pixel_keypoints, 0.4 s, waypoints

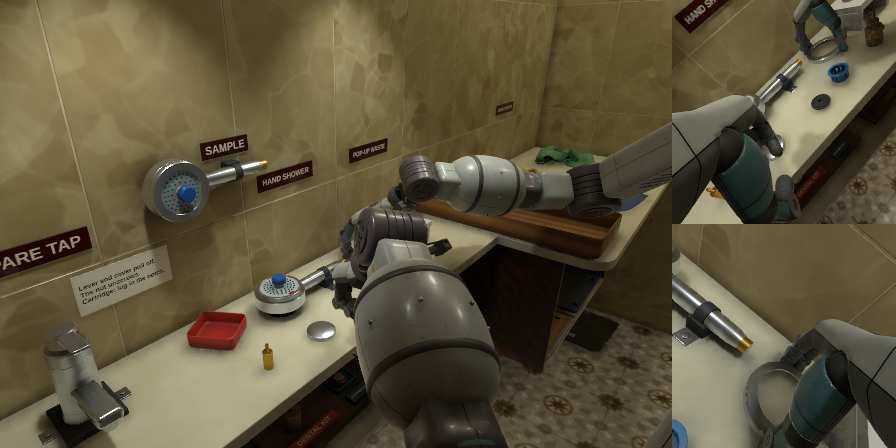R 82 83 1150, 0 92 40, -85 -21 49, 99, tips 22 -3 153, 34 116 155, 9 117 154. L 42 183 801, 2 92 38, 48 33 -82, 16, tips 24 -33 134, 25 -84 135, 9 -55 93. Camera 1348, -2 -92 -39

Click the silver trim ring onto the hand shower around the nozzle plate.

R532478498548549502513535495t503551496i498477501m500476498 L522562501527658498516641503i500500500m500500500
